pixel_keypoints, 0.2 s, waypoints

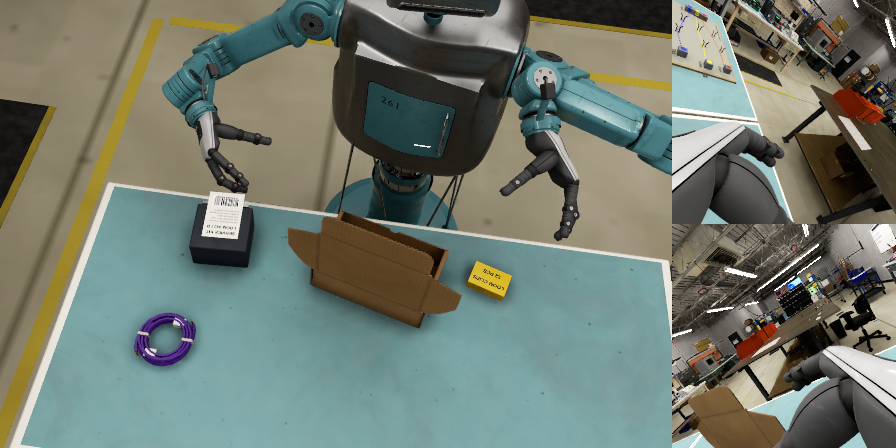R -157 -119 1357, 91 42 5, -32 76 -57, 96, tips 15 -12 123, 21 106 124, 4 106 125. L 324 -21 1145, -54 80 -26, -81 -58 -10, 96, tips 15 12 123, 21 -106 124, 4 -106 125. Base. Camera 1365, 5 -52 -85

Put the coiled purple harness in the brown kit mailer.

R361365500429374500406438500 L729393500668447500723509500 B516521500
